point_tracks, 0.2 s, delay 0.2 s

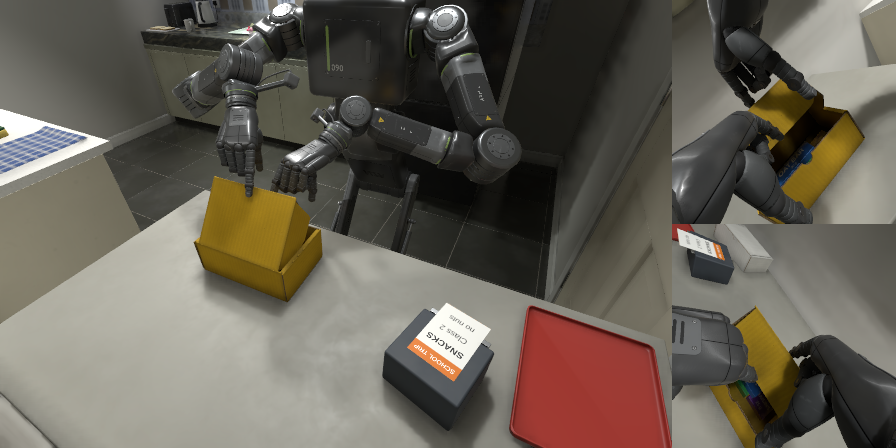R -167 -94 707, 3 84 55, 2 55 -84, 73, tips 15 -12 123, 15 108 123, 7 44 74, -10 40 66, -22 39 60. L -99 -57 753, -27 88 38, 73 -7 68, 67, tips 15 12 123, 15 -95 127, 7 -44 74, -10 -40 66, -21 -39 59. Base. Camera 537, -3 -79 -62
0: (243.0, 118.4, 0.641)
1: (257.4, 167.8, 0.746)
2: (249.3, 187.5, 0.668)
3: (0.015, -0.012, 0.123)
4: (0.015, 0.108, 0.123)
5: (0.007, 0.044, 0.074)
6: (-0.010, 0.040, 0.066)
7: (-0.022, 0.039, 0.060)
10: (302.9, 143.5, 0.707)
11: (305.5, 196.4, 0.783)
12: (273.0, 197.1, 0.724)
13: (0.015, 0.012, 0.123)
14: (0.015, -0.095, 0.127)
15: (0.007, -0.044, 0.074)
16: (-0.010, -0.040, 0.066)
17: (-0.021, -0.039, 0.059)
base: (0.000, 0.000, 0.000)

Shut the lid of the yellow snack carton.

0: (255.4, 131.6, 0.687)
1: (267.0, 178.0, 0.787)
2: (260.6, 195.7, 0.710)
3: (0.015, -0.011, 0.123)
4: (0.016, 0.103, 0.125)
7: (-0.021, 0.039, 0.060)
10: (303.1, 155.6, 0.731)
11: (310.9, 203.5, 0.814)
12: (278.6, 208.8, 0.758)
14: (0.015, -0.099, 0.126)
16: (-0.010, -0.041, 0.066)
17: (-0.021, -0.039, 0.060)
